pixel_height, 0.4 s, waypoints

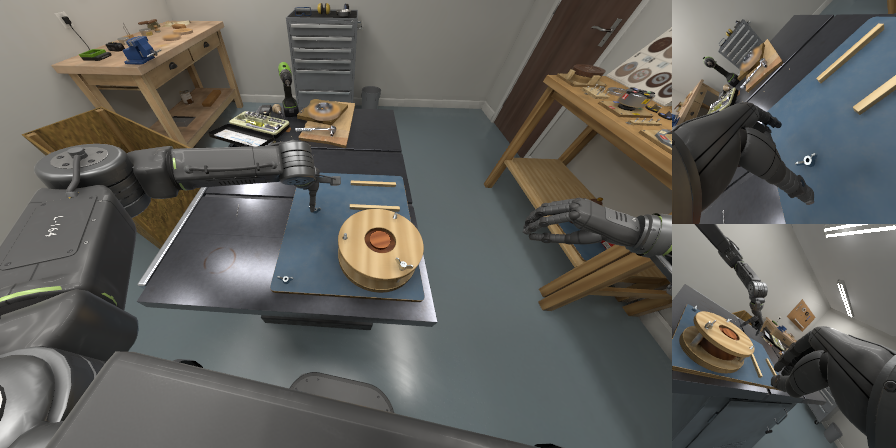R 367 334 250, -47 82 33, -66 -58 48, 5, tips 13 31 104, 17 48 105, 3 49 105, -11 49 103, -23 51 92. L -62 437 457, 0 100 0, -4 0 -100, 61, tips 13 11 103, 13 -89 104, 5 -37 62, -8 -34 55, -18 -32 50. Base. Camera 515, 0 78 63, 100 0 0

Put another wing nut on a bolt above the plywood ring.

R533232181500500500501t500499500i500500500m500500500r500500500l500500500 L313195077500500500502t500499500i503500500m499492527r499499521l501502512
